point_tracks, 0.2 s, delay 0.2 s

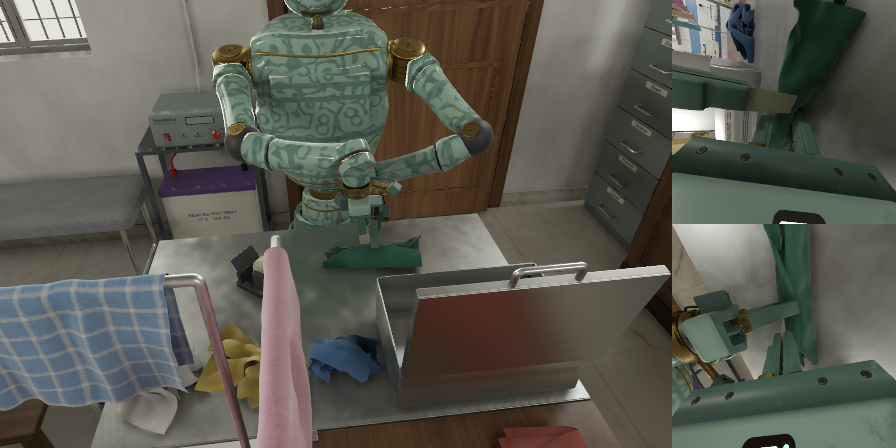R 63 11 1127, 11 71 69, 3 69 -72, 2. L 98 59 1161, 4 90 -44, 2 44 90, 25. Base. Camera 769, -3 -81 -59
0: (356.9, 190.0, 1.044)
1: (360.5, 224.3, 1.135)
2: (361.1, 230.5, 1.119)
10: (370.2, 204.6, 1.214)
11: (373.4, 250.0, 1.181)
12: (374.4, 242.9, 1.141)
base: (0.000, 0.000, 0.000)

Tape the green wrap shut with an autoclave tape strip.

0: (357.3, 193.6, 1.039)
1: (360.7, 228.0, 1.129)
2: (361.3, 233.9, 1.114)
10: (370.2, 204.5, 1.214)
11: (373.5, 249.4, 1.179)
12: (374.3, 243.3, 1.143)
